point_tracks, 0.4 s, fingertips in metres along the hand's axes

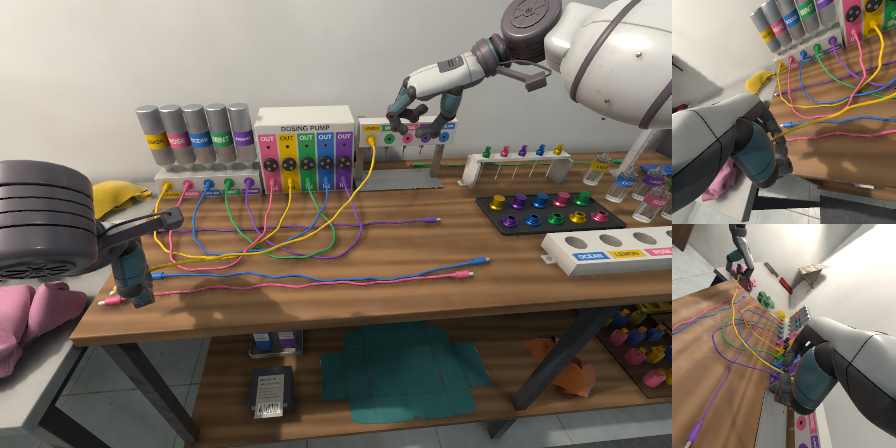R 152 -185 636, -23 59 77, -97 -17 -16, 5, tips 24 40 133, 27 76 135, 9 54 93. L -301 105 486, 0 78 62, 54 52 -66, 0, tips 25 -47 130, 28 -66 131, 9 -54 89. Base. Head -5 38. Camera 1249, 0 -79 -62
0: (436.6, 77.7, 0.543)
1: (414.2, 134.6, 0.638)
2: (402.9, 132.1, 0.634)
3 thumb: (0.024, 0.040, 0.133)
4 index: (0.027, 0.076, 0.135)
5 middle: (0.009, 0.054, 0.093)
10: (109.6, 230.9, 0.411)
11: (145.1, 293.5, 0.479)
12: (143.4, 285.1, 0.493)
13 thumb: (0.025, -0.047, 0.130)
14 index: (0.028, -0.066, 0.131)
15 middle: (0.009, -0.054, 0.089)
base: (0.000, 0.000, 0.000)
head: (-0.080, 0.666)

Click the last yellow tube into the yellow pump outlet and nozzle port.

0: (436.5, 77.6, 0.543)
1: (414.1, 134.6, 0.638)
2: (402.9, 132.0, 0.634)
3 thumb: (0.024, 0.041, 0.133)
10: (109.4, 230.8, 0.411)
11: (145.3, 295.1, 0.477)
12: (142.9, 283.6, 0.495)
13 thumb: (0.024, -0.040, 0.133)
14 index: (0.025, -0.082, 0.137)
15 middle: (0.009, -0.054, 0.092)
head: (-0.079, 0.666)
